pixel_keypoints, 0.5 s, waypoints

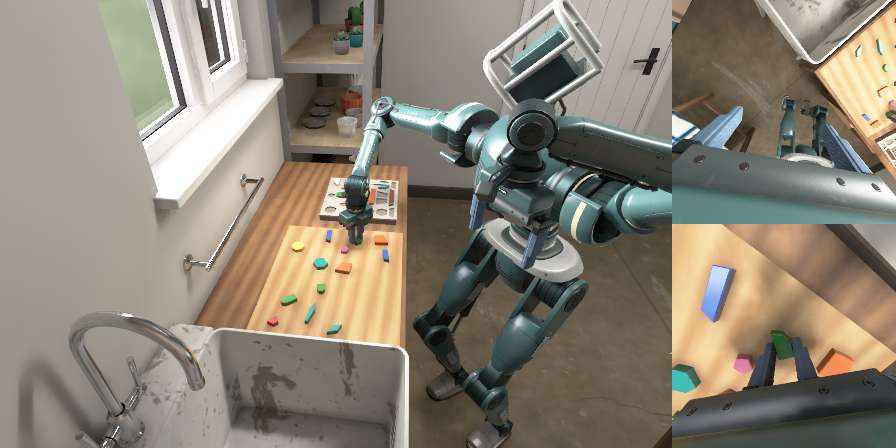R 70 50 1406, 3 81 58, 79 -38 48, 24. L 283 29 697, 3 81 58, -44 -51 74, 110. Base. Camera 887, -3 -81 -58

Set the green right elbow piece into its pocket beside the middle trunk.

R519474496517519500521515492
